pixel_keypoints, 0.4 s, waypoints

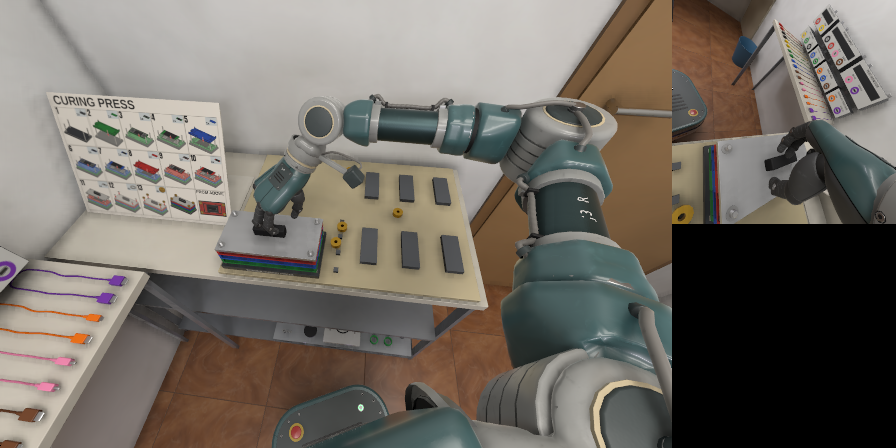R -109 -8 544, -10 48 87, -77 52 -37, 37, tips 15 21 125, 24 73 125, 6 73 125, -10 40 66, -21 40 59. Base. Head -17 53. Camera 572, 0 -59 -80

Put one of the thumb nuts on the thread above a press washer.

R493435552484476536478504524t500501500i500500500m500499500l500499500 E500500
